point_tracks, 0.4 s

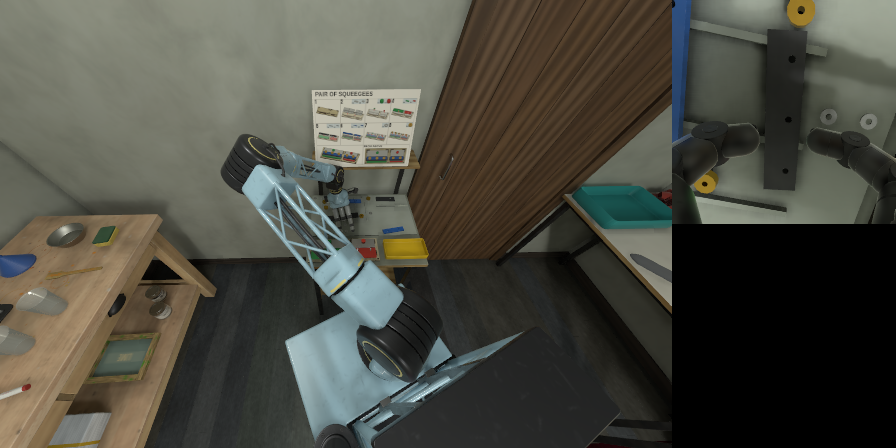R 33 -56 1186, 18 57 80, 17 78 -60, 38, tips 0 -32 158, 30 125 157, 0 29 160, -30 125 157. Camera 935, 0 -63 -78
0: (337.3, 197.3, 1.091)
1: (340.2, 208.3, 1.204)
2: (342.3, 216.5, 1.169)
3: (0.000, -0.032, 0.158)
4: (0.030, 0.125, 0.157)
5: (0.000, 0.029, 0.160)
6: (-0.030, 0.125, 0.157)

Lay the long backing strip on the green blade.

0: (338.4, 201.2, 1.116)
1: (341.2, 211.7, 1.229)
2: (343.3, 219.8, 1.194)
4: (0.030, 0.125, 0.156)
